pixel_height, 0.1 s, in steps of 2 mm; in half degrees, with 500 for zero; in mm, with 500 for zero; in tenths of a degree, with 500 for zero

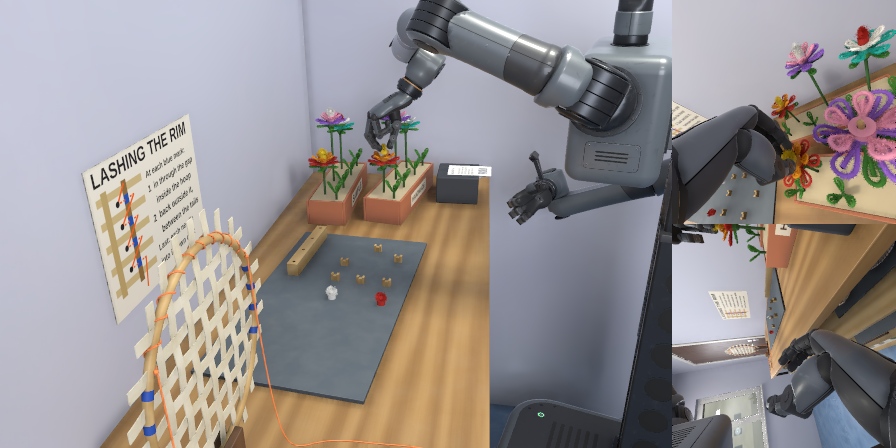R 440 550 1335, -9 -44 -89, -83 53 -18, 50, tips 17 13 124, 27 79 125, 6 80 125, -16 80 121. L 99 439 1449, 0 100 -1, 99 0 11, 13, tips 17 -32 123, 25 -62 125, 6 -60 124, -14 -42 57. Base. Camera 1491, -2 41 91, 100 5 0

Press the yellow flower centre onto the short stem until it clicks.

R530195470500500500501t500499500i500500500m500500500r500500500 L383143525500500500487t502486496i499509497m500506498r500501500 B500500500
